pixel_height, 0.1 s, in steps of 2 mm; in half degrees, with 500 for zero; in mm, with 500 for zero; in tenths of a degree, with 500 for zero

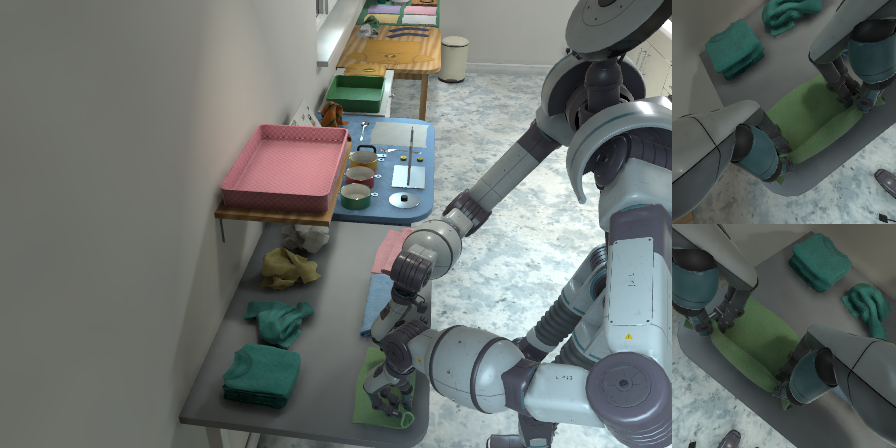R 162 1114 1049, 42 90 -6, -91 42 -4, 0, tips 23 41 155, 30 63 155, 4 58 153. L 140 1116 888, 42 91 -6, 86 -42 -29, 0, tips 23 -44 154, 30 -66 155, 6 -64 153. Base. Camera 1892, -1 56 83, 100 1 0

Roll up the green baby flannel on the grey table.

R400353390498500483500t502539484i499476489m502492496 L398404389498501482499t502466486i498522490m500507496 B500500500
